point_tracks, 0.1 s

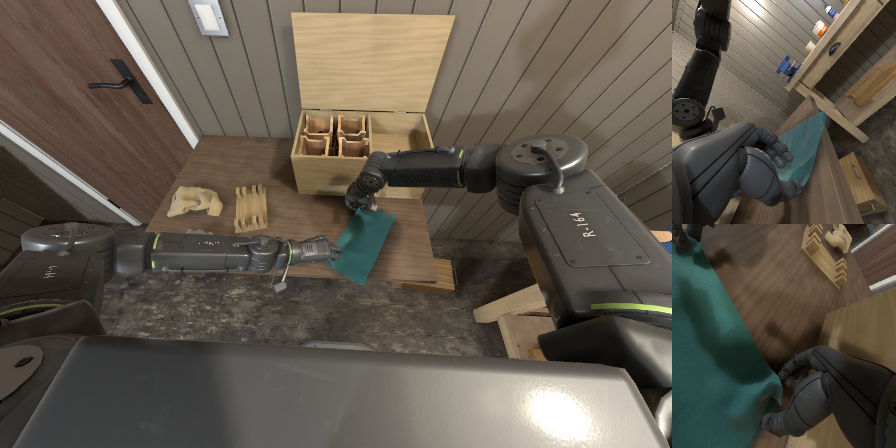R 86 -57 726, 43 39 82, -87 -8 49, 42, tips 13 12 104, 20 66 105, 6 67 105, -8 34 55, -18 33 50. L -15 96 638, 38 28 88, -90 34 28, 22, tips 12 -22 104, 19 -57 106, 5 -57 105, -9 -34 55, -18 -33 50. Base. Head 3 57. Camera 613, 0 -54 -84
0: (347.3, 186.3, 0.628)
1: (370.5, 205.9, 0.711)
2: (352.7, 205.0, 0.742)
3: (0.013, 0.012, 0.104)
4: (0.020, 0.066, 0.105)
5: (0.006, 0.067, 0.105)
6: (-0.008, 0.034, 0.055)
7: (-0.018, 0.033, 0.050)
10: (309.4, 249.5, 0.532)
11: (323.1, 259.0, 0.644)
12: (336.4, 254.6, 0.632)
13: (0.012, -0.022, 0.104)
14: (0.019, -0.057, 0.106)
15: (0.005, -0.057, 0.105)
16: (-0.009, -0.034, 0.055)
17: (-0.018, -0.033, 0.050)
base: (0.000, 0.000, 0.000)
head: (0.051, 1.002)

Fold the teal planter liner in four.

0: (349.2, 181.0, 0.610)
1: (371.4, 202.6, 0.695)
2: (353.0, 201.4, 0.724)
3: (0.013, 0.011, 0.105)
4: (0.020, 0.066, 0.106)
5: (0.005, 0.067, 0.105)
10: (306.0, 246.3, 0.529)
11: (319.7, 256.6, 0.641)
12: (334.0, 251.7, 0.628)
13: (0.012, -0.020, 0.104)
14: (0.019, -0.059, 0.106)
15: (0.005, -0.058, 0.105)
17: (-0.018, -0.032, 0.050)
